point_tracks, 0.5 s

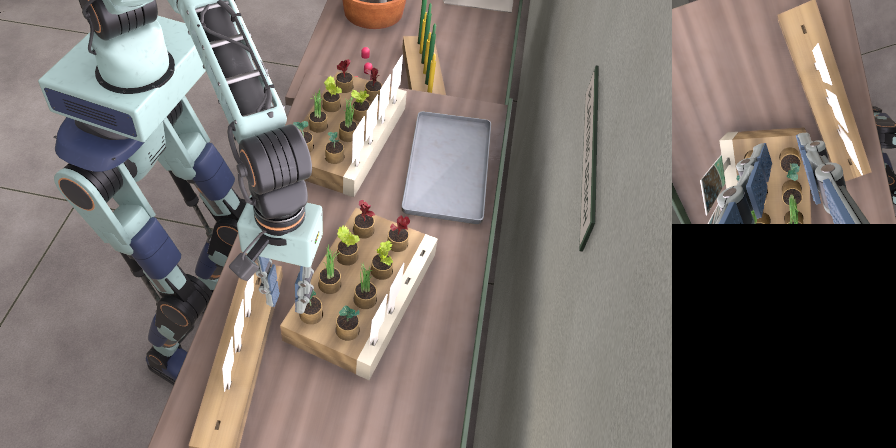R -71 102 1040, -1 63 78, -96 -21 16, 31. Camera 1091, 0 -63 -77
0: (281.5, 243.5, 0.947)
1: (302.7, 298.0, 1.036)
2: (268.9, 289.9, 1.044)

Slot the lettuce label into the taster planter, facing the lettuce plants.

0: (209.0, 277.0, 0.932)
1: (237.3, 328.4, 1.022)
2: (202.4, 322.9, 1.028)
